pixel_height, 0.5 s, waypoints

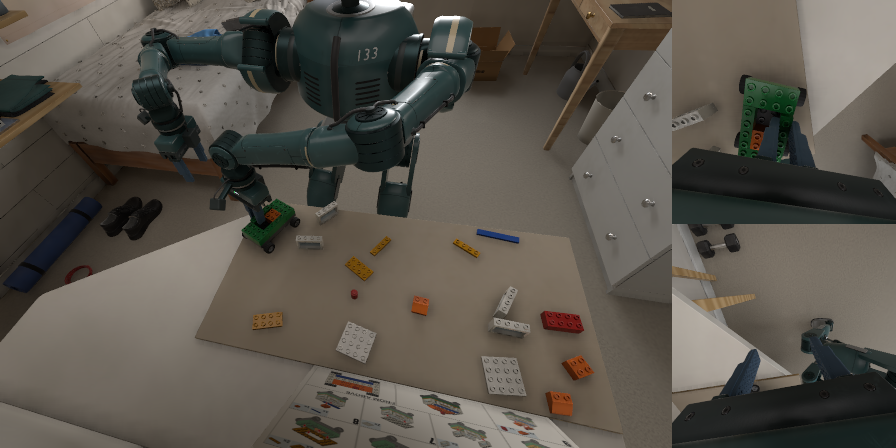R -412 522 614, 0 100 0, 18 0 98, 70. L -244 586 487, -1 100 -1, -80 0 61, 15. Base. Camera 653, -6 79 61, 100 7 0

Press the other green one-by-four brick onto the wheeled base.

R195166131 L257219054499500501485 B500500500
